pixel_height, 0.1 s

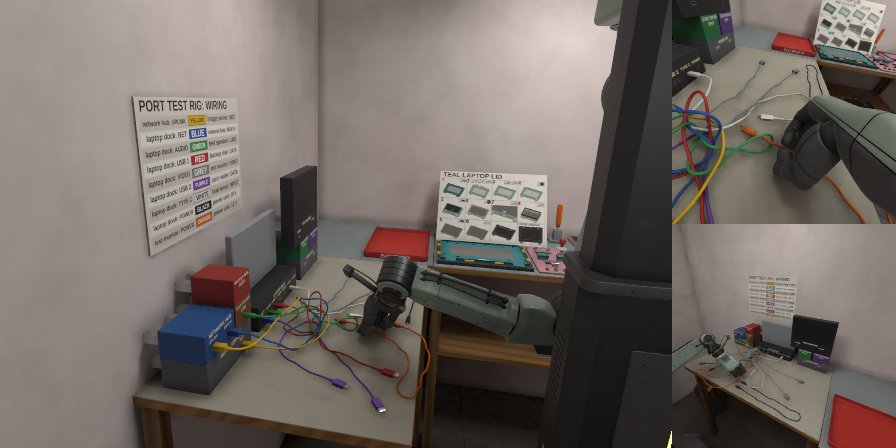R 76 540 968, -39 91 16, 45 3 89, 0, tips 23 44 129, 25 68 131, 7 53 89, -13 49 80. Base. Camera 545, 0 27 96, 100 -1 0

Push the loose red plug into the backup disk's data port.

R364329005500500500500t500503500i500495500m500500500r500500500
